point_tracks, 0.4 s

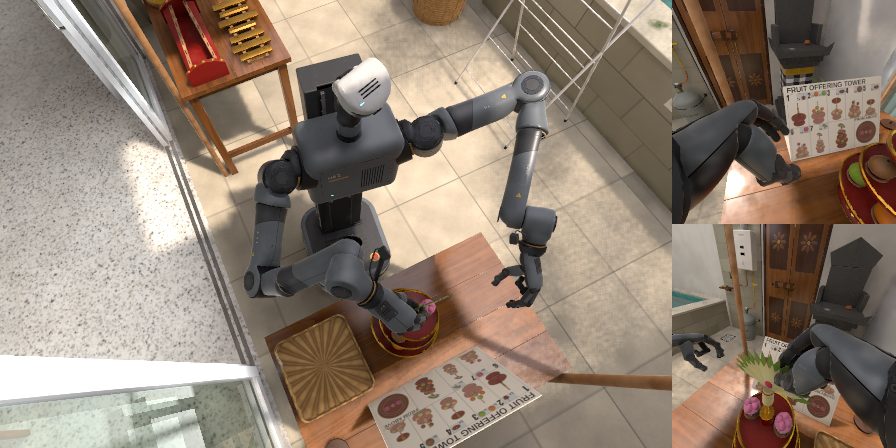R 188 198 855, 55 12 83, 52 73 -45, 0, tips 17 39 123, 24 56 124, 6 52 124, -13 42 57. L 472 191 1023, -47 58 67, -51 -80 33, 49, tips 17 -14 124, 27 -80 125, 6 -80 125, -13 -40 66. Base. Camera 1335, -3 -37 -93
0: (394.2, 312.1, 0.755)
1: (412.7, 304.4, 0.859)
2: (418.0, 311.5, 0.850)
3: (0.017, 0.039, 0.123)
4: (0.024, 0.056, 0.124)
5: (0.006, 0.052, 0.124)
6: (-0.013, 0.042, 0.057)
10: (540.0, 270.3, 0.943)
11: (495.7, 280.9, 1.034)
12: (512.0, 302.1, 1.011)
13: (0.017, -0.014, 0.124)
14: (0.027, -0.080, 0.125)
15: (0.006, -0.080, 0.125)
16: (-0.013, -0.040, 0.066)
base: (0.000, 0.000, 0.000)

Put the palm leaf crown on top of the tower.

0: (396.4, 311.8, 0.761)
1: (414.7, 304.0, 0.865)
2: (420.0, 311.2, 0.856)
3: (0.019, 0.053, 0.118)
4: (0.024, 0.051, 0.122)
5: (0.006, 0.044, 0.121)
6: (-0.013, 0.041, 0.058)
10: (539.9, 270.4, 0.942)
11: (495.5, 281.0, 1.034)
12: (511.9, 302.3, 1.011)
14: (0.026, -0.079, 0.125)
